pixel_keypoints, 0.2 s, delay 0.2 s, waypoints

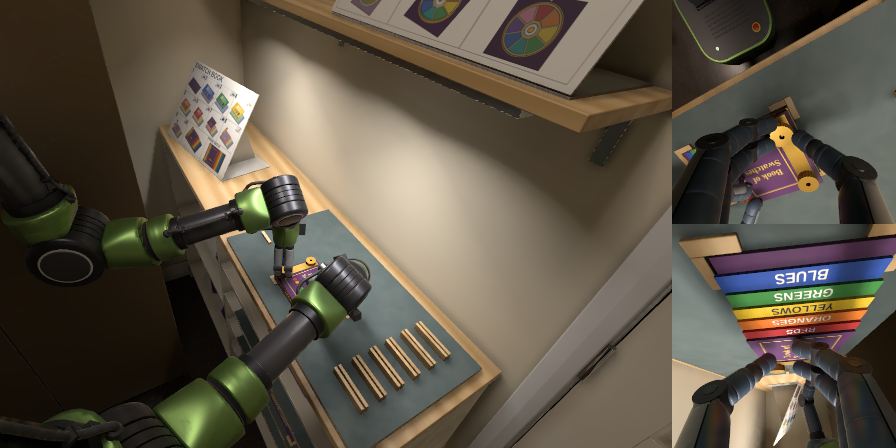R -31 129 798, -44 21 87, -84 25 -48, 16, tips 0 -16 145, 12 16 147, -12 16 147. L -119 100 826, -11 82 57, -2 -57 82, 15, tips 0 16 144, 12 -15 146, -12 -15 146. Camera 1527, 11 -79 -61

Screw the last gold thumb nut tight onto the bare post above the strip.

R509580502493581504477591500t500500500i500502500m500500500 L450500499449554503447572496t500502500i500498500m500498500
